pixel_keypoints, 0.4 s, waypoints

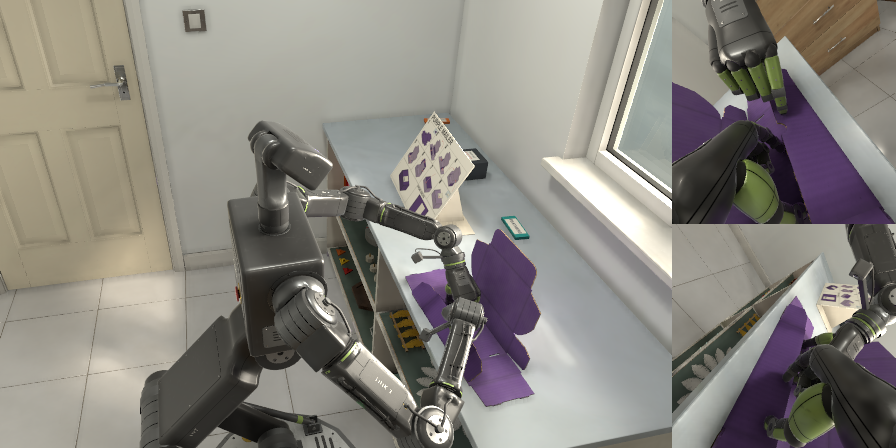R 321 290 1521, 36 71 61, -26 -55 79, 31, tips 16 16 124, 14 80 125, 6 44 74, -10 40 67, -22 39 59. L 335 254 1633, 5 82 57, -32 -53 79, 47, tips 15 -4 124, 16 -88 125, 6 -43 74, -10 -41 66, -21 -40 59. Base. Camera 1905, 1 -83 -56

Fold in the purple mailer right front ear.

R591624488611678486601653490t499499500i500502501m500500501r500500500l500500500 L621589504613629500622646507t504497500i499501500m500500500r500500500l500500500 B500500500
